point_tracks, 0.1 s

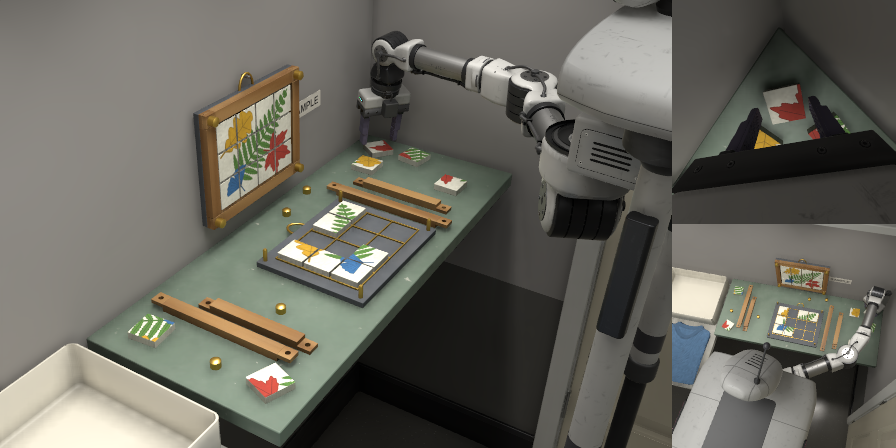R 100 -205 1827, -8 77 63, 93 -17 33, 66. Base. Camera 827, 2 -85 -53
0: (384.1, 90.2, 1.751)
1: (360.9, 137.8, 1.813)
2: (394.3, 132.9, 1.841)
base: (0.000, 0.000, 0.000)

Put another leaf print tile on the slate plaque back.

0: (384.4, 91.9, 1.754)
1: (361.2, 139.4, 1.815)
2: (394.7, 134.5, 1.843)
